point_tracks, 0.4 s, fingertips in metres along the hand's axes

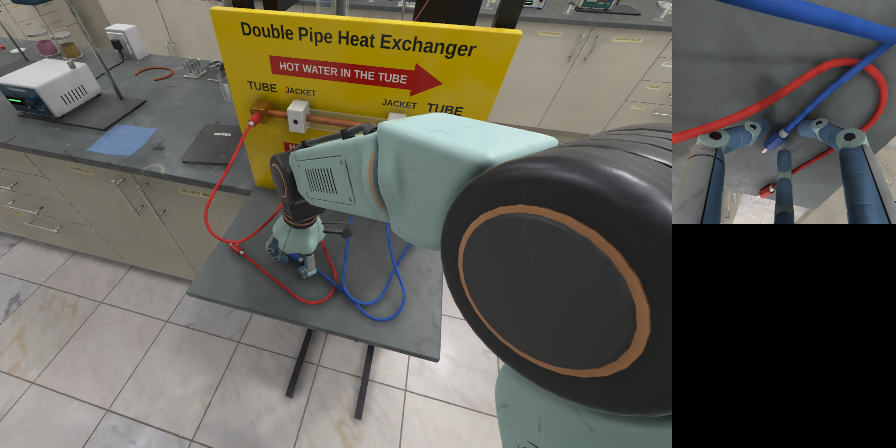R -81 74 631, -13 58 80, -50 66 -56, 38, tips 0 -27 147, 22 14 145, -24 14 146. Base. Head 14 49. Camera 1460, 0 -66 -75
0: (298.6, 225.0, 0.535)
1: (304.3, 248.2, 0.648)
2: (288.8, 268.0, 0.615)
3 thumb: (0.000, -0.027, 0.147)
4 index: (0.022, 0.014, 0.145)
5 middle: (-0.024, 0.014, 0.146)
base: (0.000, 0.000, 0.000)
head: (0.249, 0.850)

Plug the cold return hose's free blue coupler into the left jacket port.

0: (298.0, 225.7, 0.538)
1: (302.7, 249.9, 0.649)
2: (289.4, 266.8, 0.621)
3 thumb: (0.000, -0.022, 0.147)
4 index: (0.020, 0.012, 0.147)
5 middle: (-0.020, 0.011, 0.146)
